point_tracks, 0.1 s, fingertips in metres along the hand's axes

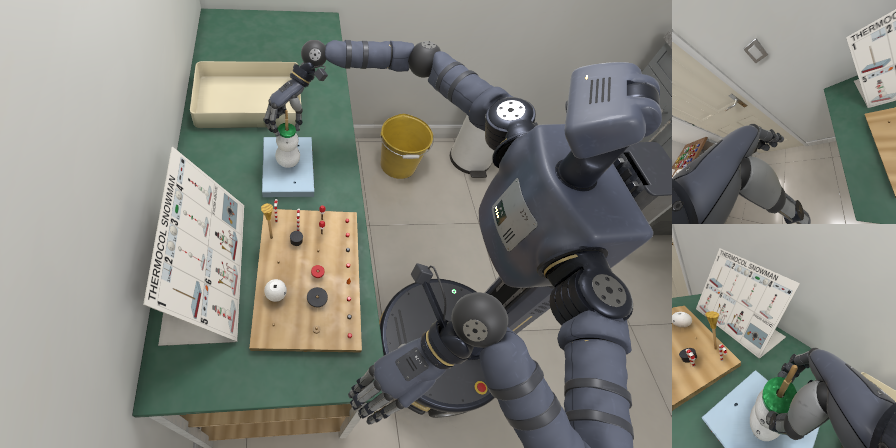R -146 -279 1254, 2 81 59, -93 24 -29, 47, tips 16 14 124, 24 76 125, 6 76 125, -10 43 56, -22 42 51. L 83 262 721, -7 54 84, 87 -37 31, 96, tips 15 12 123, 21 -106 124, 4 -106 125, -13 -107 122, -28 -104 102. Base. Camera 1090, 7 -54 -84
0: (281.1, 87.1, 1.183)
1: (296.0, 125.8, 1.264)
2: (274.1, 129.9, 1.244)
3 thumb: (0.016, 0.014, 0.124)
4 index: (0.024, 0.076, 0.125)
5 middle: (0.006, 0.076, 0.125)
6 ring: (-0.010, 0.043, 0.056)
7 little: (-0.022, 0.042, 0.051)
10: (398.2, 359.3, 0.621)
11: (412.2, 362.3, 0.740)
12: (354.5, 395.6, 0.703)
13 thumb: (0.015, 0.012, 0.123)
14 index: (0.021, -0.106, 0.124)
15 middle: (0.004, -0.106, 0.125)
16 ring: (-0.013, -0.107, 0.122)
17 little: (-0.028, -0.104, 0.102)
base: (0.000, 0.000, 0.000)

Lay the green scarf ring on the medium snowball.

0: (281.3, 88.8, 1.186)
1: (293.8, 127.7, 1.265)
2: (276.7, 130.9, 1.250)
3 thumb: (0.017, 0.027, 0.122)
4 index: (0.023, 0.070, 0.125)
5 middle: (0.006, 0.071, 0.124)
6 ring: (-0.010, 0.042, 0.056)
7 little: (-0.021, 0.042, 0.051)
10: (398.2, 359.8, 0.621)
11: (412.2, 362.6, 0.740)
12: (354.5, 396.0, 0.703)
